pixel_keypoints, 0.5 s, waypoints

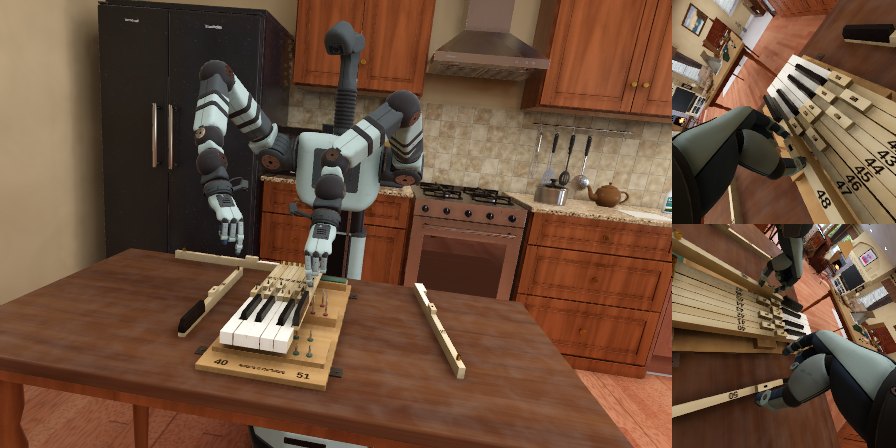R -242 49 935, -9 97 23, 60 24 -77, 43, tips 12 1 104, 13 77 105, 6 36 62, -8 33 56. L -51 116 871, -8 96 27, 12 -26 96, 19, tips 12 -16 104, 13 -59 105, 6 -37 59, -8 -30 54. Base. Camera 410, 10 -97 -23

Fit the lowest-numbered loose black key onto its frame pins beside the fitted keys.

R397454500391526497400535503t500500500i500500500m500500500r500499499 L478511507476587497474594513t501484496i502516496m500500500r500500500 B500500500
